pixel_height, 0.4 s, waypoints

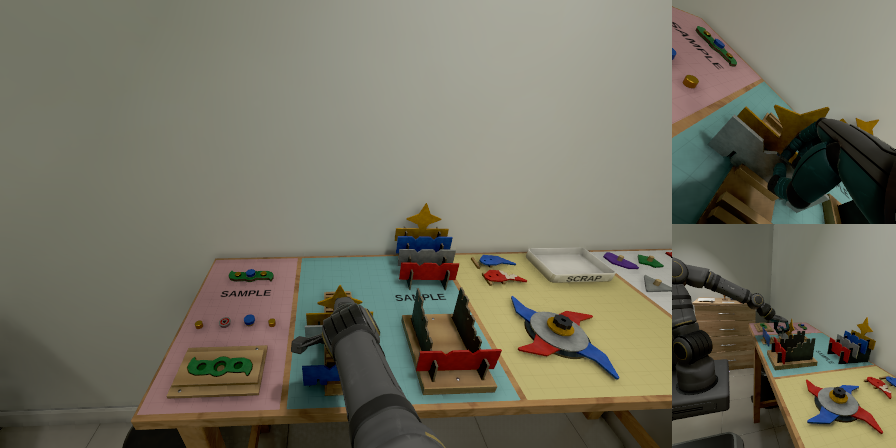R 13 487 419, -1 98 21, 7 -21 97, 0, tips 15 32 91, 16 46 93, 6 37 62. Base. Camera 528, 0 50 87, 100 0 0

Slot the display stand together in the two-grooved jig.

R341325052499500500500t502514490i503485488m500500497 B501500500
